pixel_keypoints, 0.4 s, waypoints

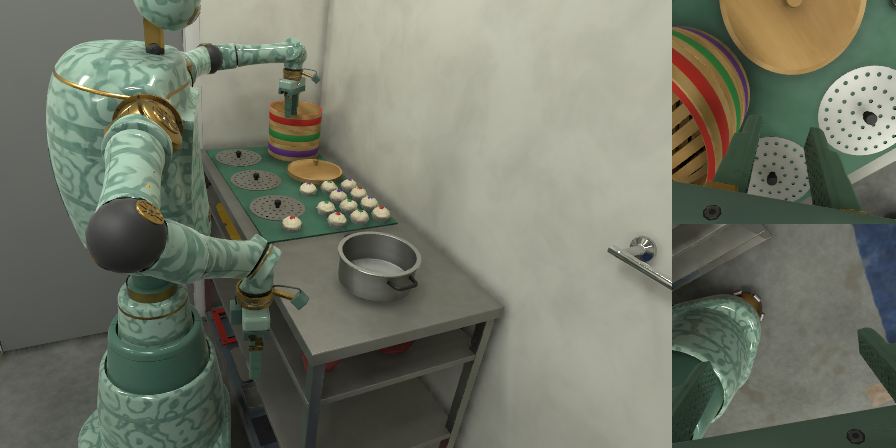R -163 247 960, -11 88 47, 21 48 -85, 110. L -160 -397 1747, -9 88 47, -42 40 -82, 34. Base. Camera 1579, 10 -88 -47

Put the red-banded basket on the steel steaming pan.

R419612500 L453275536449328535454322535 B500500500
